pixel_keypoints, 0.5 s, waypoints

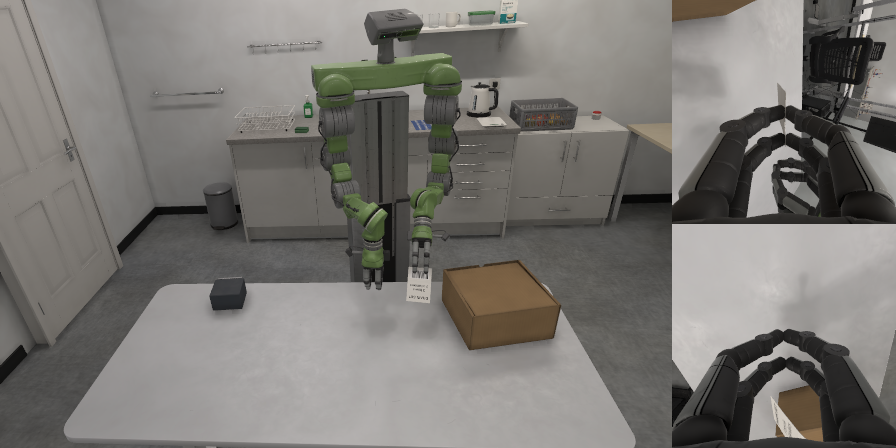R 127 205 1478, 6 89 45, 21 -45 87, 0, tips 18 -7 146, 18 6 146, -18 8 146, -18 -4 146. L 280 153 1466, -11 93 -35, -18 -37 -91, 0, tips 18 6 146, 18 -5 146, -18 -4 145, -18 8 146. Base. Camera 1102, -6 -88 -47

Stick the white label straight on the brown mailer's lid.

R536544500536593497537585503t500502499i500496499m500497498r500505498 L584516501583565501583567500t500487493i500512495m500510495r500484491 B522595631
